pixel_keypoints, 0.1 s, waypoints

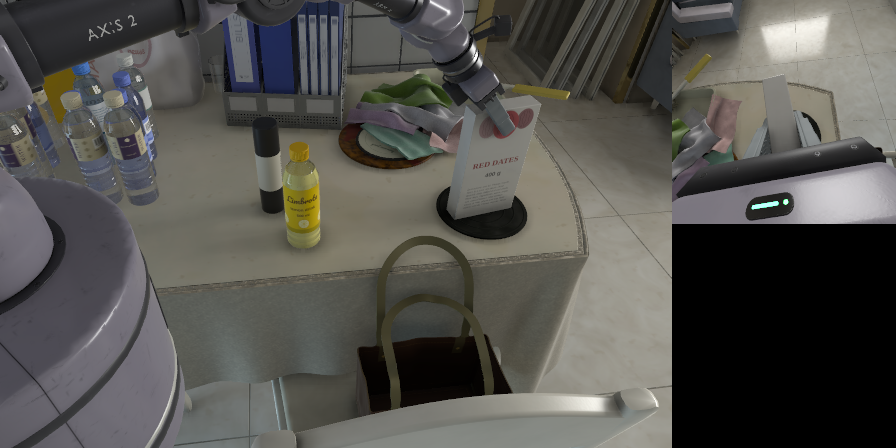R 293 -185 919, 60 46 66, 30 63 -72, 36. Camera 1450, 0 -75 -66

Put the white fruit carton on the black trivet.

R633280500648328512673362488
